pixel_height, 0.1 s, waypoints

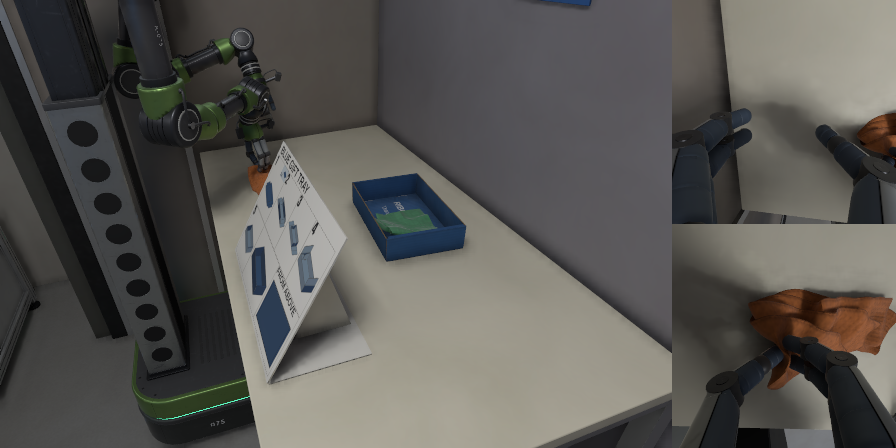R -261 572 1271, 17 98 -14, 69 -22 -69, 0, tips 0 -9 146, 12 7 147, -12 10 147. L -238 463 1446, 24 93 27, 16 23 -96, 66, tips 0 42 146, 12 -41 146, -12 -41 147. Base. Camera 625, -2 53 85, 100 4 0

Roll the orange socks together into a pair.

R258167045499499501499t500517491i500486493m500487494 L270113162500500500501t500500500i500500500m500500500 B501499500
